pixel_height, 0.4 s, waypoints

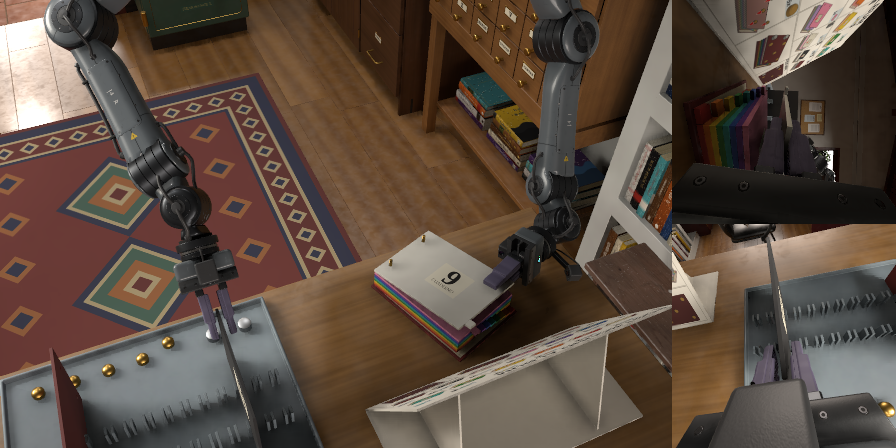R -202 950 650, 28 64 -71, -93 0 -37, 19. L 267 1006 776, -71 -2 -71, -9 -99 11, 9. Base. Camera 1081, -1 73 68, 100 2 0

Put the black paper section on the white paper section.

R221328130500500500481 L493284075500500500518 B500500500
